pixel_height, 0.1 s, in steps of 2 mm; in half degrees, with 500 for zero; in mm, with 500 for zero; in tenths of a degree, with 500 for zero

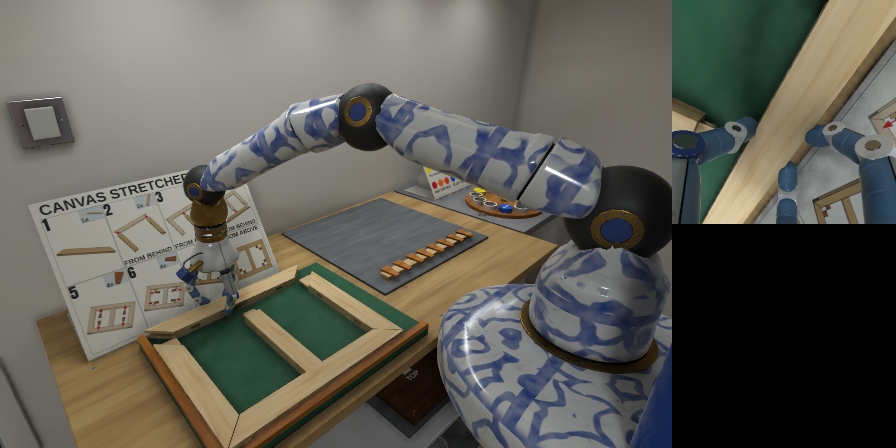R -249 487 691, -3 100 0, -67 -2 75, 43, tips 0 -34 147, 22 17 144, -22 17 145. Base. Camera 1325, -1 42 91, 100 2 0

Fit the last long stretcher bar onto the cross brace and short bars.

R222301419500500500485t500515495i494491497m506491497 B500500500
